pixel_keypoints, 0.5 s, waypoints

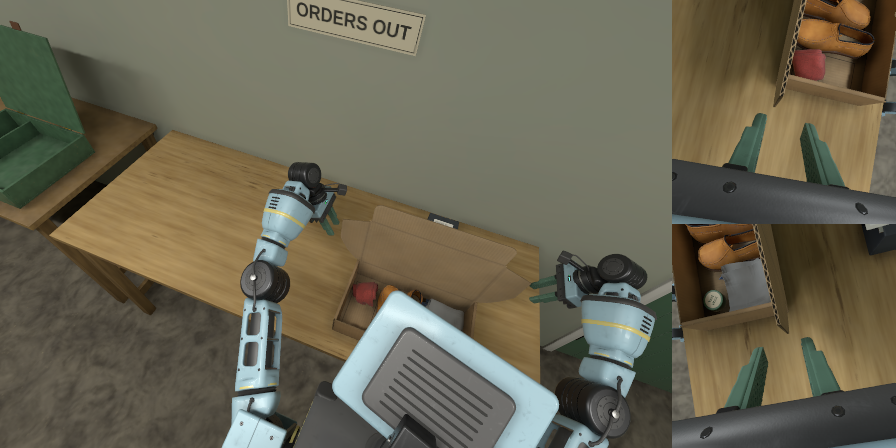R 566 194 918, -48 39 78, 35 -73 58, 36. L -10 8 1027, 37 69 62, -36 72 -59, 36. Base. Camera 1071, 6 -60 -79

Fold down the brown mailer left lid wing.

R741583502696611502696586502 L485457505496509506502490506 B500500500
